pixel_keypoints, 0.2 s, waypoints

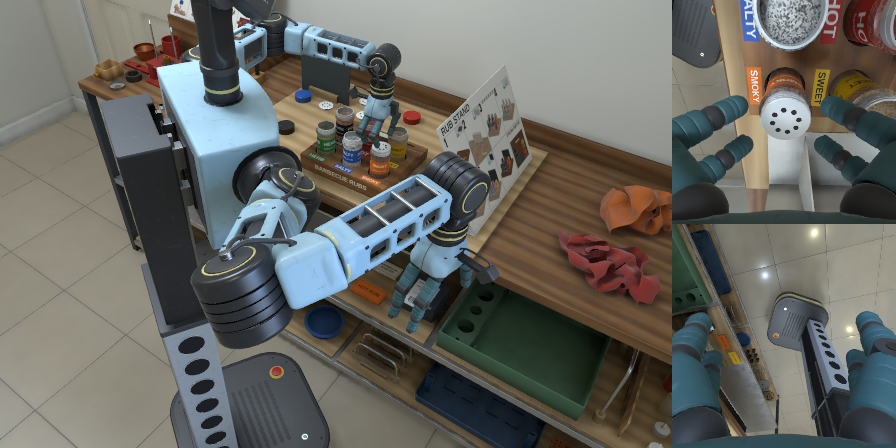R 149 111 853, -2 74 67, -73 45 -52, 112, tips 19 -66 131, 19 66 131, -19 66 131, -19 -66 131. L 110 -224 1442, -2 74 67, 55 -55 63, 51, tips 19 34 117, 19 -33 117, -19 -34 117, -19 34 117. Base. Camera 966, 2 -74 -67

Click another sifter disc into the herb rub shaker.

R604522499618573499565638499t500500500i500500500m500500500r500500500 L523292499526347498513362501t500497498i500503498m500503498r500497498
